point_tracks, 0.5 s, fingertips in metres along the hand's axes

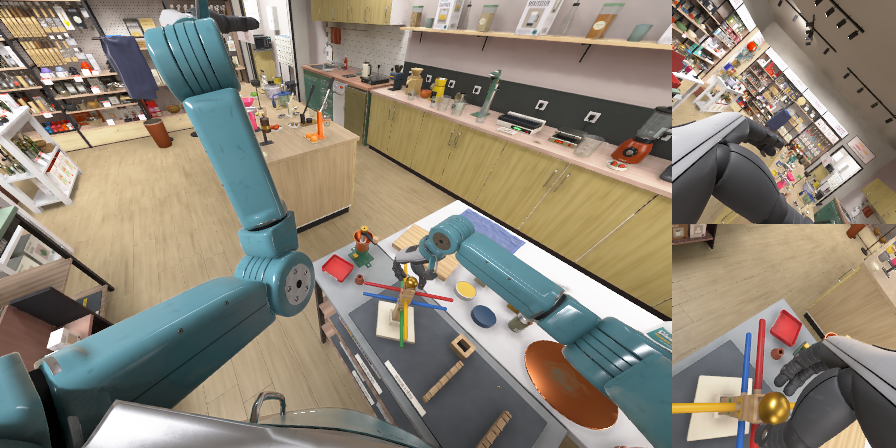R 215 161 643, 24 83 51, -61 -27 74, 45, tips 15 17 125, 24 77 126, 7 76 125. L -194 -337 377, 27 -70 66, 96 19 -20, 96, tips 15 12 123, 21 -106 124, 4 -106 125. Base. Camera 852, 0 -72 -69
0: (406.6, 247.0, 0.582)
1: (420.0, 284.6, 0.619)
2: (400.6, 274.3, 0.667)
3 thumb: (0.015, 0.017, 0.125)
4 index: (0.024, 0.077, 0.126)
5 middle: (0.007, 0.076, 0.125)
10: (164.1, 32.6, 0.298)
11: (250.0, 22.9, 0.365)
12: (190.5, 22.0, 0.388)
13 thumb: (0.015, 0.012, 0.123)
14 index: (0.021, -0.106, 0.124)
15 middle: (0.004, -0.106, 0.125)
base: (0.000, 0.000, 0.000)

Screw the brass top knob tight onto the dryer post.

0: (408.2, 260.5, 0.551)
1: (420.8, 276.1, 0.638)
2: (399.6, 284.5, 0.642)
3 thumb: (0.015, 0.016, 0.125)
4 index: (0.023, 0.077, 0.126)
5 middle: (0.007, 0.077, 0.125)
10: (164.1, 32.7, 0.298)
11: (249.9, 23.0, 0.365)
12: (190.5, 22.1, 0.388)
